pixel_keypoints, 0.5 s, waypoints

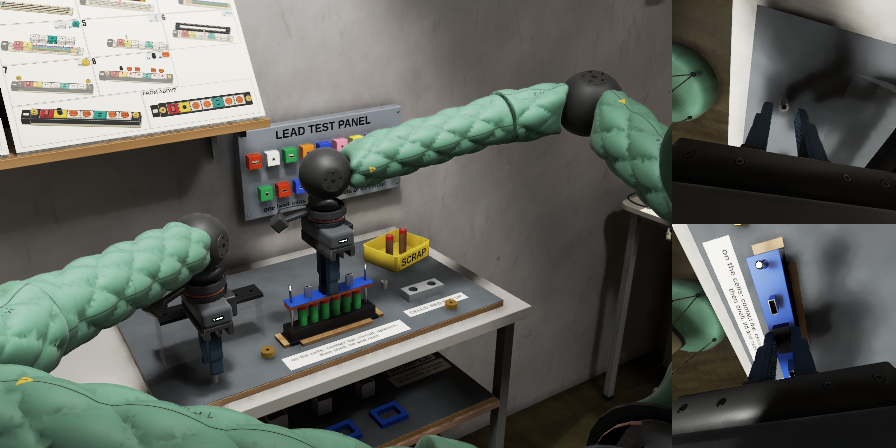R -13 108 1174, 3 92 38, -50 -32 81, 18. L -198 219 1052, 2 92 38, -49 -32 81, 27. Camera 656, -3 -92 -39

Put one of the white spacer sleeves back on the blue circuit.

R490496500499598495485580505 L370625508372711508382733508
